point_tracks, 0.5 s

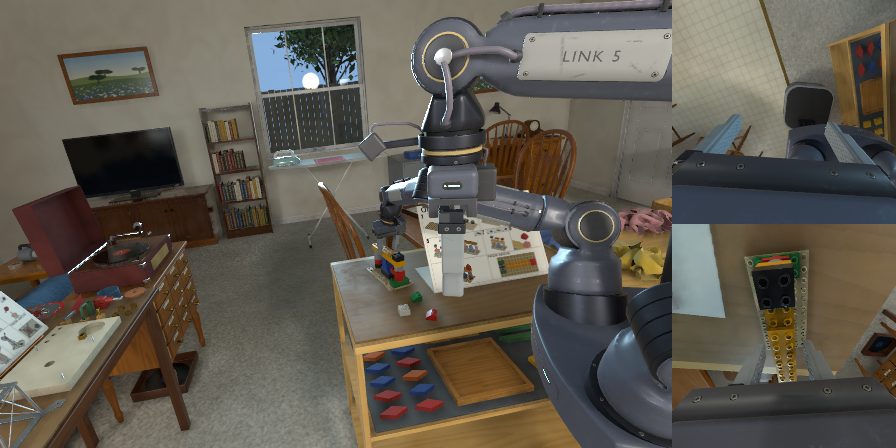R 187 90 1315, 1 83 56, -93 21 -30, 49. L 140 43 436, 11 94 33, 27 -35 90, 110. Base. Camera 661, -11 -94 -33
0: (388.7, 220.3, 1.247)
1: (394.5, 245.5, 1.325)
2: (377.8, 249.8, 1.304)
10: (450.4, 160.1, 0.396)
11: (450.1, 238.3, 0.494)
12: (451.8, 285.8, 0.377)
base: (0.000, 0.000, 0.000)

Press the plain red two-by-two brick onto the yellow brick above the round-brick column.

0: (388.6, 216.2, 1.241)
1: (394.5, 241.7, 1.319)
2: (377.6, 246.0, 1.299)
10: (450.3, 160.3, 0.396)
11: (450.0, 238.4, 0.494)
12: (451.7, 286.0, 0.377)
